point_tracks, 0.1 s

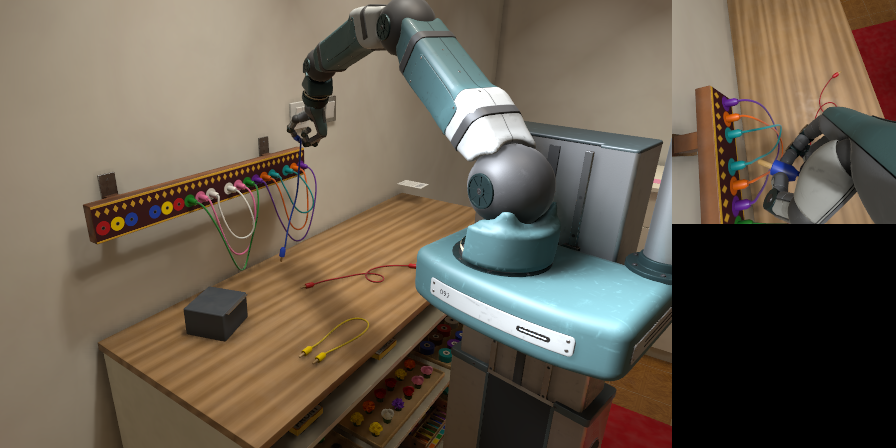R -111 -222 1325, -74 48 47, 67 54 50, 3, tips 18 34 106, 18 58 108, 6 45 62. Base. Camera 1506, 0 -93 -37
0: (326.4, 113.6, 1.268)
1: (290.4, 137.1, 1.319)
2: (296.7, 142.5, 1.331)
3: (0.018, 0.034, 0.106)
4: (0.018, 0.058, 0.108)
5: (0.006, 0.045, 0.062)
base: (0.000, 0.000, 0.000)

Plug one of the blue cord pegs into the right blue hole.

0: (326.1, 113.6, 1.267)
1: (290.6, 137.5, 1.319)
2: (296.0, 142.2, 1.329)
3: (0.019, 0.044, 0.101)
4: (0.021, 0.048, 0.102)
5: (0.006, 0.045, 0.063)
base: (0.000, 0.000, -0.061)
